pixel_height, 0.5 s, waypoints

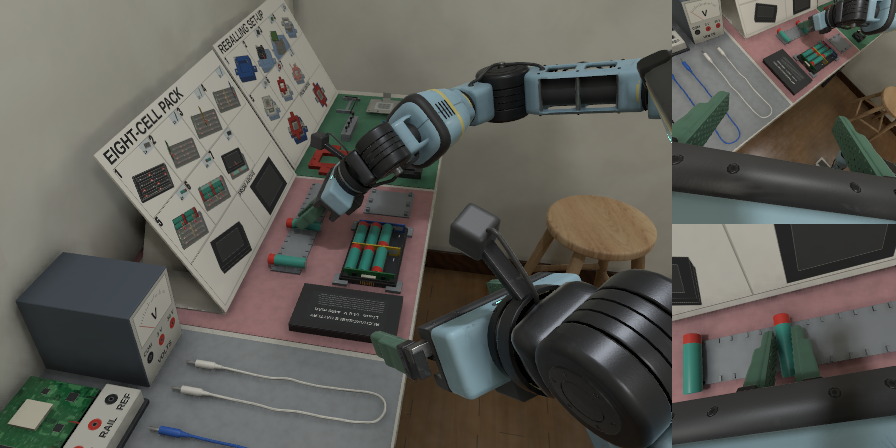R -69 607 870, -66 74 15, 22 0 98, 17. L 87 362 365, -30 59 75, 90 -9 43, 110. Base. Camera 634, -1 58 81, 100 2 0

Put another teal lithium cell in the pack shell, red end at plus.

R308207055503479502483 B500500500
